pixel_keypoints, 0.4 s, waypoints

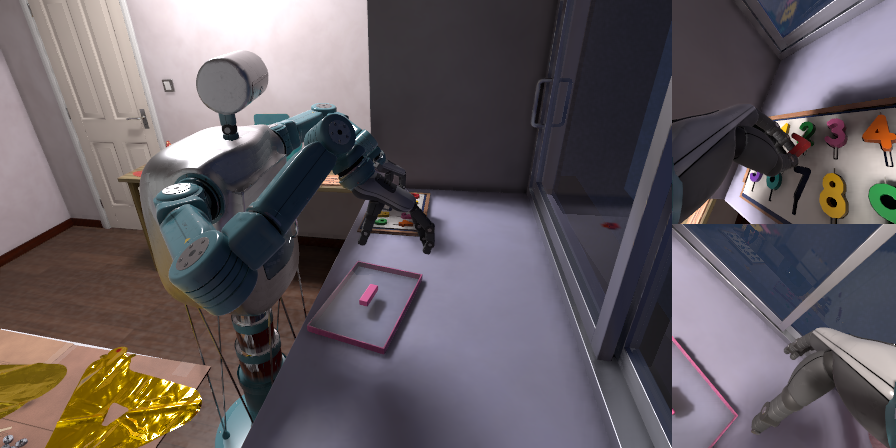R 107 33 740, 7 88 46, 97 6 -25, 96, tips 15 -12 123, 21 106 124, 4 106 125. L 199 -96 1362, 7 89 45, -89 26 -37, 4, tips 16 -36 124, 22 -55 125, 4 -55 125. Base. Camera 622, -7 -89 -46

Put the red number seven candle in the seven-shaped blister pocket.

R557434500 L548406508547458508550455507t500487496i499508497m501504499 B500500500
